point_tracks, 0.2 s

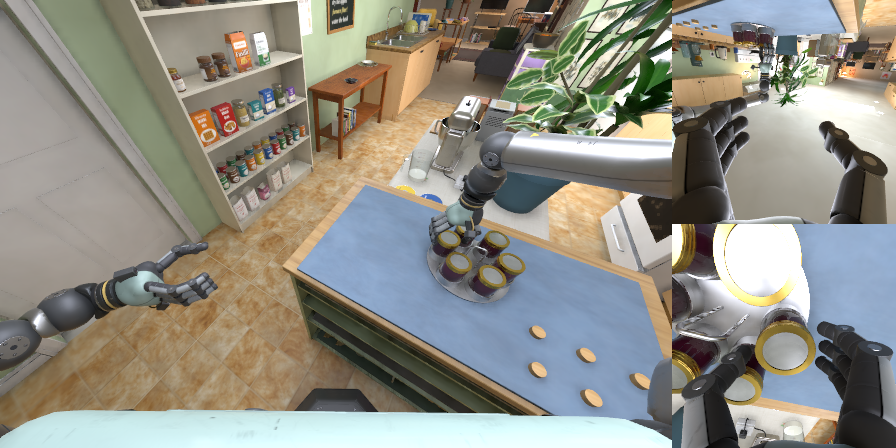R 360 44 709, 0 67 74, -99 -12 11, 79, tips 0 -48 145, 23 46 147, 0 48 147, -23 45 146. L -294 89 493, 90 -31 31, -43 -67 60, 83, tips 0 51 145, 23 -50 147, 0 -50 147, -23 -50 147. Base. Camera 1542, 0 -67 -74
0: (465.2, 209.7, 0.620)
1: (465.1, 238.8, 0.703)
2: (432.6, 234.8, 0.714)
3: (0.000, -0.048, 0.145)
4: (0.023, 0.046, 0.147)
5: (0.000, 0.048, 0.147)
6: (-0.023, 0.045, 0.146)
10: (137.7, 284.9, 0.457)
11: (199.8, 246.3, 0.524)
12: (203.3, 283.2, 0.462)
13: (0.000, 0.051, 0.145)
14: (0.023, -0.050, 0.147)
15: (0.000, -0.050, 0.147)
16: (-0.023, -0.050, 0.147)
base: (0.000, 0.000, 0.000)

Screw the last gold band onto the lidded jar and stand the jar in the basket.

0: (466.2, 207.5, 0.614)
1: (466.8, 237.2, 0.697)
2: (432.5, 233.0, 0.708)
3: (0.000, -0.052, 0.145)
4: (0.023, 0.050, 0.147)
5: (0.000, 0.051, 0.147)
6: (-0.023, 0.050, 0.146)
10: (137.7, 284.9, 0.456)
11: (199.8, 246.2, 0.524)
12: (203.4, 283.4, 0.462)
13: (0.000, 0.052, 0.145)
14: (0.023, -0.051, 0.147)
